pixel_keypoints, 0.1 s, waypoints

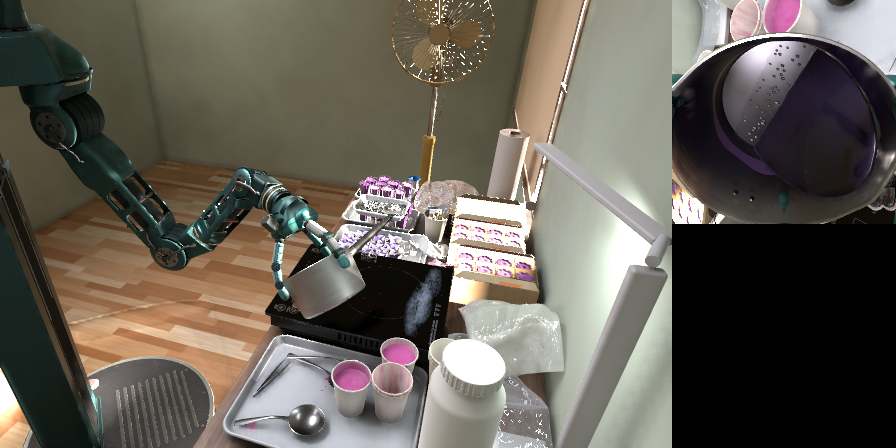R -30 95 868, 47 88 -6, -53 35 77, 138, tips 0 -80 152, 68 39 153, -64 37 153. Camera 687, 1 -87 -50

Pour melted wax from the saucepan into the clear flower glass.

R455488499503553506466583493t499528504i466482505m534477502
